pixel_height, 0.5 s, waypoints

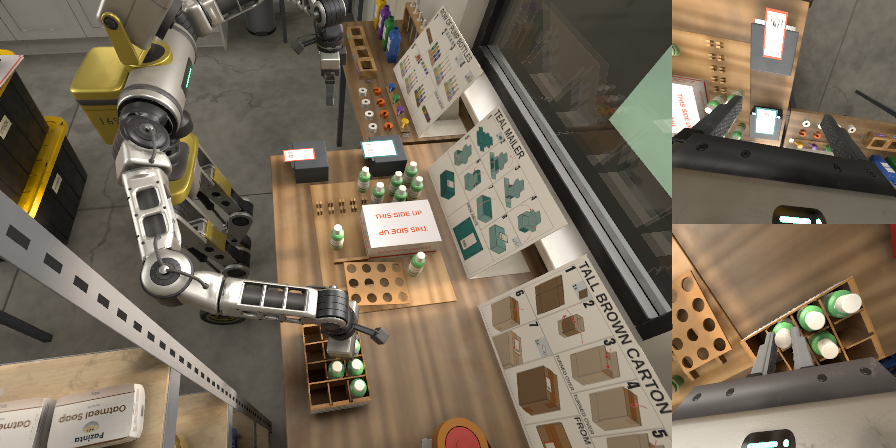R 68 844 229, 25 97 -4, -15 0 -99, 21. L 2 654 893, 0 100 0, -8 0 100, 110. Base. Camera 948, 3 84 55, 100 -4 0

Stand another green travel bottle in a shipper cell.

R351343098499500499515 L327086294 B500500500
